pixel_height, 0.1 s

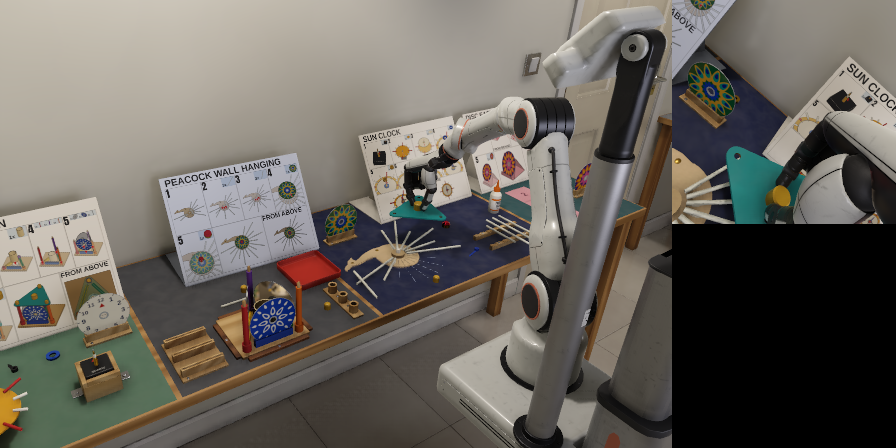R 272 794 1593, 1 100 2, -63 -1 77, 10, tips 21 44 176, 22 86 178, 9 64 89, -14 60 79, -31 59 72. Base. Camera 923, 1 48 88, 100 -2 0

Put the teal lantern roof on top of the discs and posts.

R407204142498494501490t502516496i502483495m500500500r500500499l501500500 B500500500
